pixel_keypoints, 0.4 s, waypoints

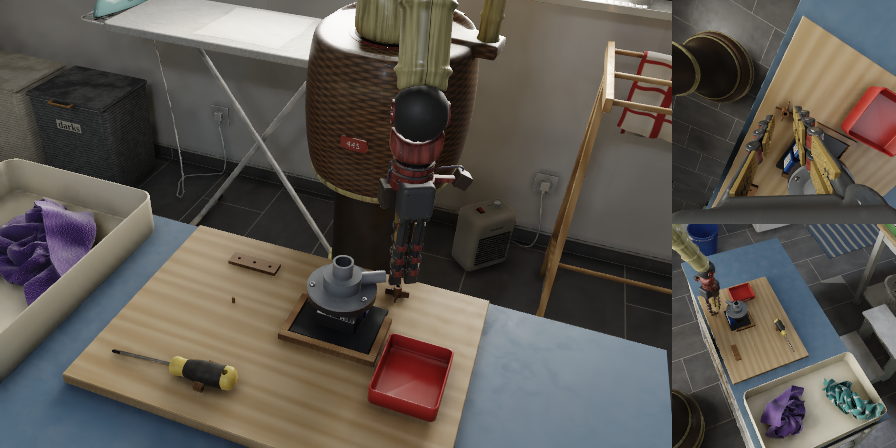R 105 70 1062, -4 81 59, 18 58 -79, 30. Camera 759, 4 -81 -59

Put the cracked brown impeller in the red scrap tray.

R569495517557567515565597516
